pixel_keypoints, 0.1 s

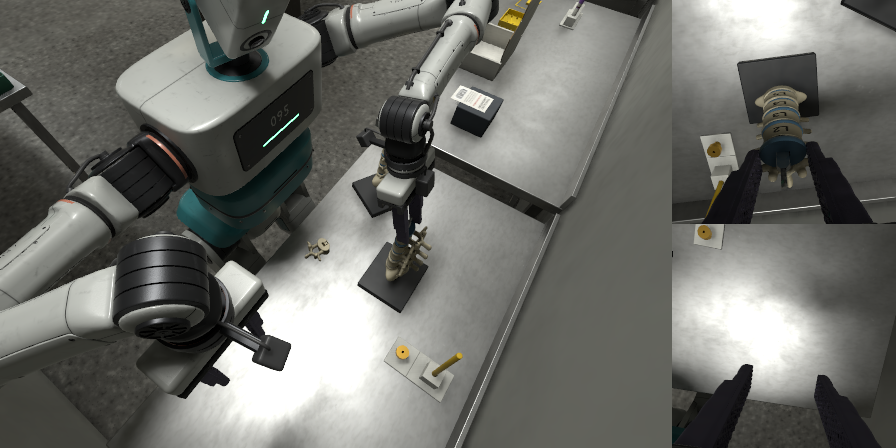R -134 177 483, -2 51 86, -56 71 -44, 62. L 150 7 717, 19 62 76, 55 -71 44, 45. Base. Camera 873, 2 -51 -86

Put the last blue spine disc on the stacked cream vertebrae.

R378658500 L570442501581483506562525496 B500500500
